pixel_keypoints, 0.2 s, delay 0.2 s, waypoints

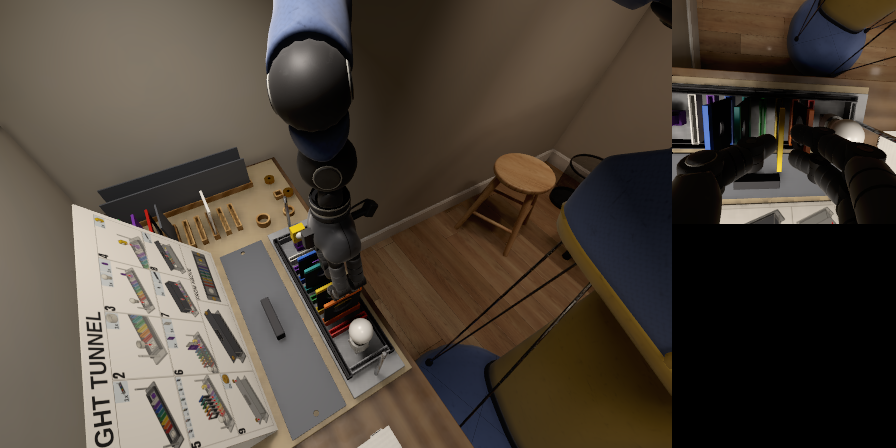R -1 101 589, 4 69 72, 49 62 -62, 13, tips 0 -19 176, 15 16 177, -15 16 177. Base. Camera 663, 1 -62 -78

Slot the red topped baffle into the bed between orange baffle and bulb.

R485501487484554493495577488t500501500i500501501m500501500 B500500500
